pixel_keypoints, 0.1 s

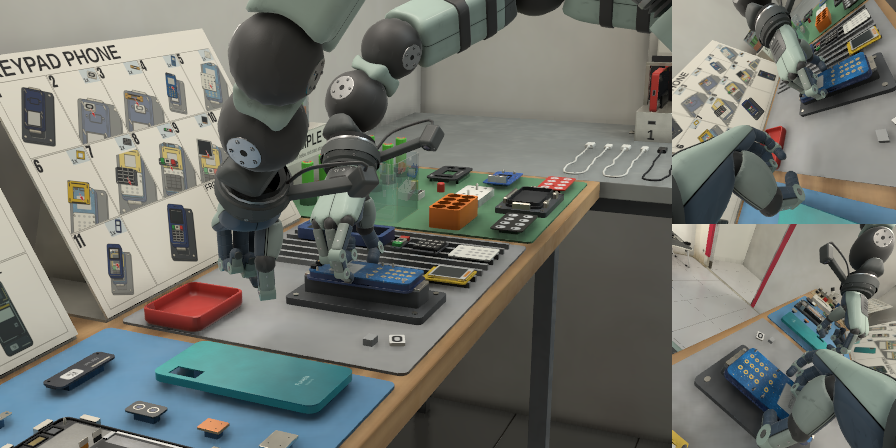R 28 54 987, 21 96 17, -44 25 -86, 32, tips 13 9 92, 13 70 92, 5 37 62, -8 34 55. L -72 66 868, 2 96 28, 32 26 -91, 10, tips 14 -24 90, 15 -55 91, 5 -36 63, -8 -34 56. Base. Camera 354, -2 -96 -28

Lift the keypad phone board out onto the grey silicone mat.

R502411500534565497515584503t500505499i500495499m500500500r500500500 L417417500426610502419597498t500500500i500500500m500500500r500500500 B500500500
